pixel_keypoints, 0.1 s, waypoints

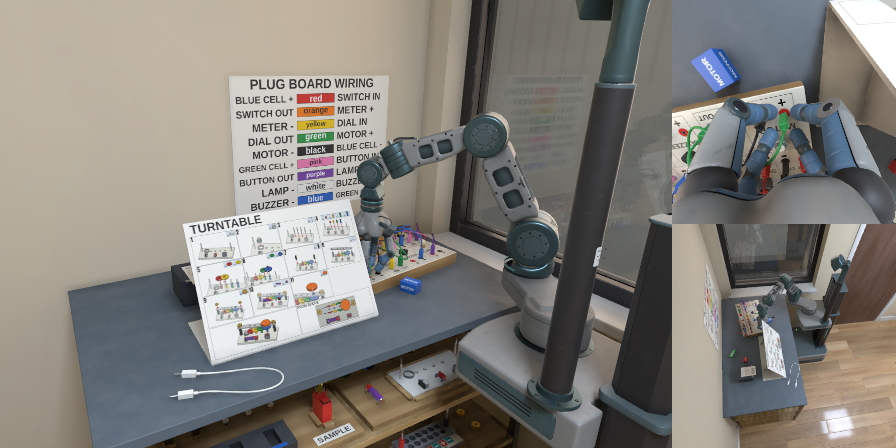R 90 111 1323, -2 94 34, -95 -12 28, 31, tips 0 -25 158, 25 0 158, 0 25 157, -25 0 157. Base. Camera 610, 2 -94 -33

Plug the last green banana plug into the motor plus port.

R534497500539561501525558499t500506500i494500500m500495500r505500500 B500500500
